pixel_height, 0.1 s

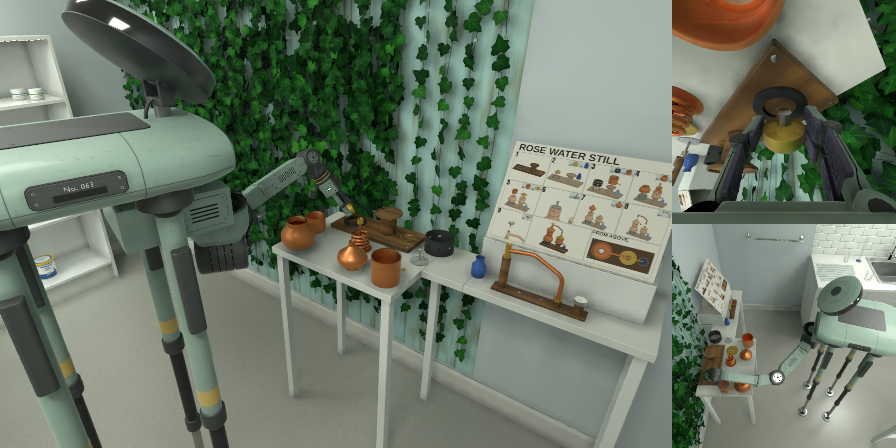R 30 651 1477, 57 82 5, -4 -3 100, 50. Base. Camera 724, -1 44 90, 100 2 0

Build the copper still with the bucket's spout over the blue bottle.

R346207077500500500492 B500500500
